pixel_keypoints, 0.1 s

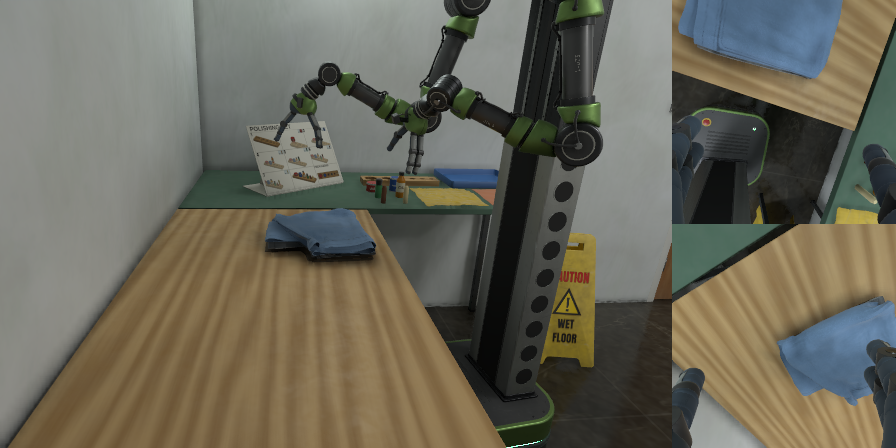R -125 -277 1482, -16 98 15, 96 19 -21, 126, tips 0 -75 145, 12 74 147, -12 74 147. L 193 -198 1331, -30 82 48, -33 -56 76, 126, tips 0 75 145, 12 -74 147, -12 -74 146. Base. Camera 1312, 4 -94 -33

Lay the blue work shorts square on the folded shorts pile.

done
